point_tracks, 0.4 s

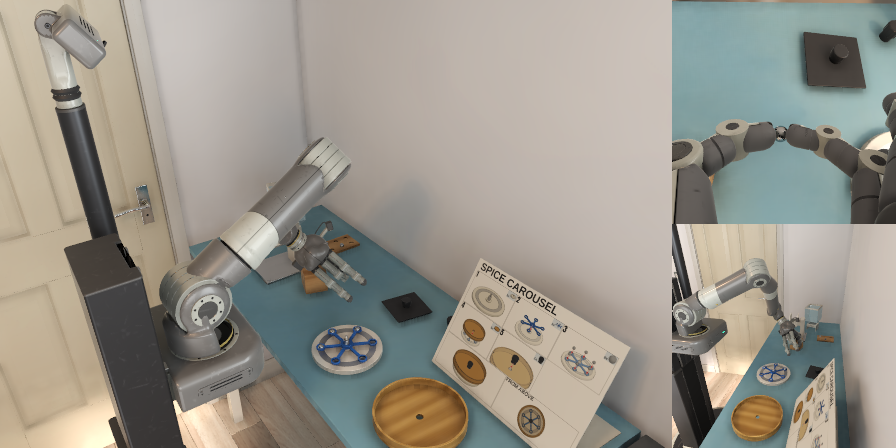R 23 151 1779, 72 55 42, 29 31 -90, 8, tips 0 -20 158, 30 101 174, 0 12 161, -30 108 169. Camera 1073, -5 -88 -47
0: (313.2, 252.4, 1.729)
1: (341.3, 272.1, 1.792)
2: (344.2, 275.8, 1.767)
3: (0.000, -0.020, 0.158)
4: (0.030, 0.101, 0.174)
5: (0.000, 0.012, 0.161)
6: (-0.030, 0.108, 0.169)

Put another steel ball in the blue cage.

0: (308.9, 269.5, 1.655)
1: (339.5, 293.4, 1.702)
2: (340.5, 296.4, 1.683)
3: (0.000, -0.016, 0.156)
4: (0.030, 0.100, 0.174)
5: (0.000, 0.007, 0.158)
6: (-0.030, 0.100, 0.173)
